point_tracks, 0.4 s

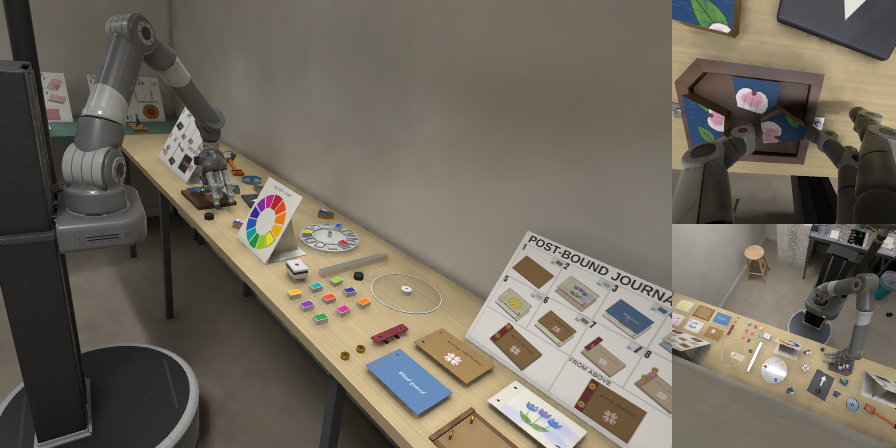R -474 -115 1600, -8 92 37, 66 33 -68, 52, tips 0 -39 176, 30 94 177, 0 36 178, -30 98 176. Base. Camera 625, 12 -91 -40
0: (210.4, 162.4, 1.555)
1: (207.2, 190.4, 1.624)
2: (215.8, 195.7, 1.575)
3: (0.000, -0.039, 0.176)
4: (0.030, 0.094, 0.177)
5: (0.000, 0.036, 0.178)
6: (-0.030, 0.098, 0.176)
base: (0.000, 0.000, 0.000)

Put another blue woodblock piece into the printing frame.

0: (211.1, 163.7, 1.556)
1: (208.7, 192.1, 1.620)
2: (215.5, 196.4, 1.582)
3: (0.000, -0.029, 0.174)
5: (0.000, 0.022, 0.175)
6: (-0.030, 0.098, 0.175)
